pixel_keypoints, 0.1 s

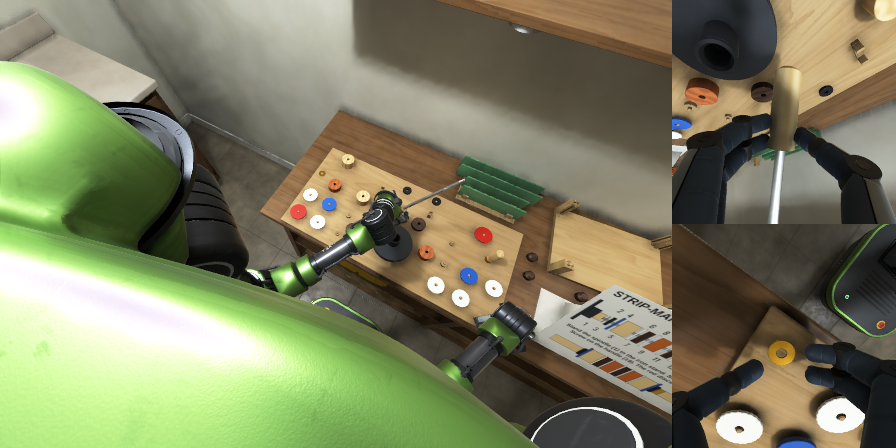R 506 321 823, 0 41 91, -98 16 -7, 36, tips 0 -27 129, 12 27 131, -12 26 131. L 217 -51 836, 55 4 83, -23 -95 20, 20, tips 0 18 144, 12 -20 146, -12 -20 146. Base. Camera 912, 0 -40 -91

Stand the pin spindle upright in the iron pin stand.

R674640500659640501642645500t500499500i500500500m500500500 L544486489562480477565489479t500474488i500523490m500524490 B500500500
